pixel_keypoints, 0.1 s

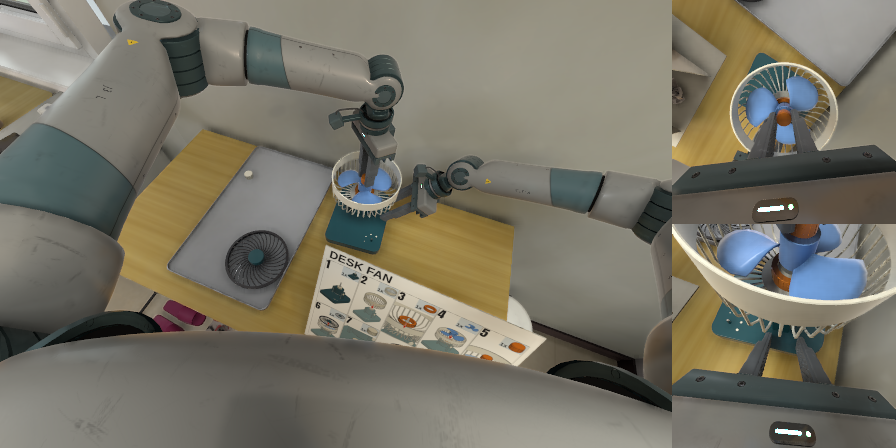R 156 -44 814, -58 30 76, 20 -85 48, 46. L 80 -124 695, 0 50 87, -37 -81 46, 27. Base. Head 6 60. Camera 1511, 0 -50 -87

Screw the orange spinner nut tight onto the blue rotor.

R578459514547495511549466516 L534376503527425494531433511 B500500500
